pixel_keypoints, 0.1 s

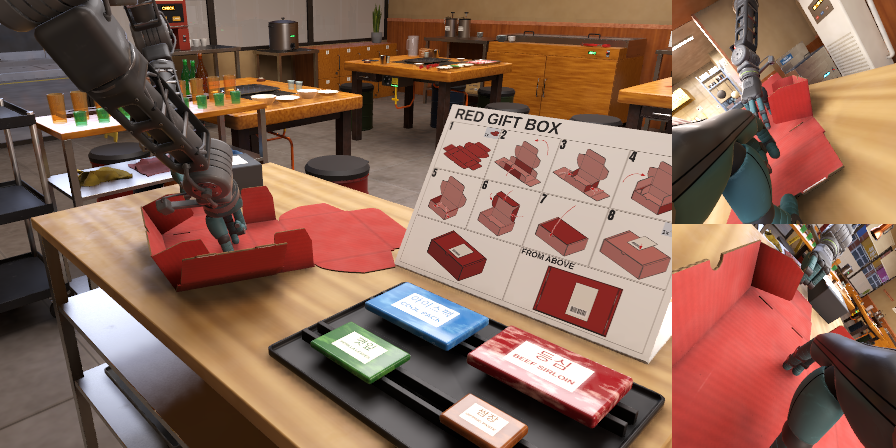R -187 52 1034, 23 87 44, -24 -38 89, 96, tips 15 -15 121, 23 104 125, 6 106 125, -10 41 66. L -333 -42 1273, 15 99 1, -33 4 94, 29, tips 16 -16 107, 16 -77 107, 6 -44 74, -10 -40 66. Base. Camera 1262, -1 -93 -37

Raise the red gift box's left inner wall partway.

R374464504398572504394534499t503507501i503487503m500500500r500500500 L343387497351467487352464498t499495497m500500500r500500499 B500500500
